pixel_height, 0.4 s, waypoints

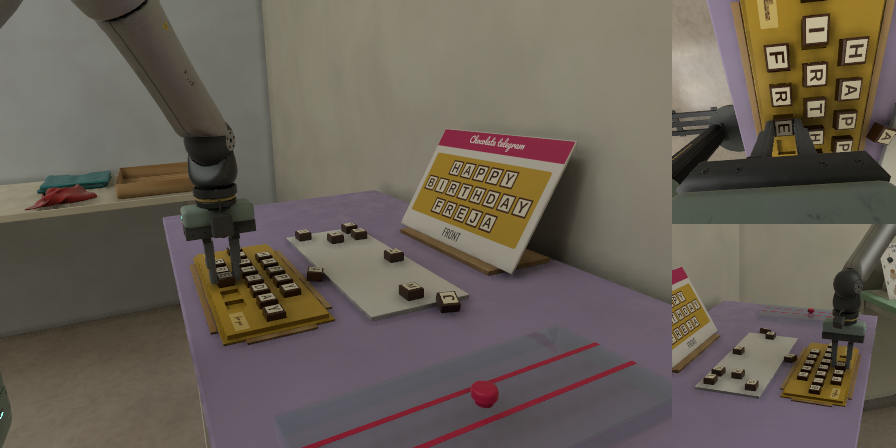R -200 292 751, 0 100 1, 93 0 38, 27. Camera 322, -1 27 96, 100 4 0

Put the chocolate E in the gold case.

R224276025500500500496
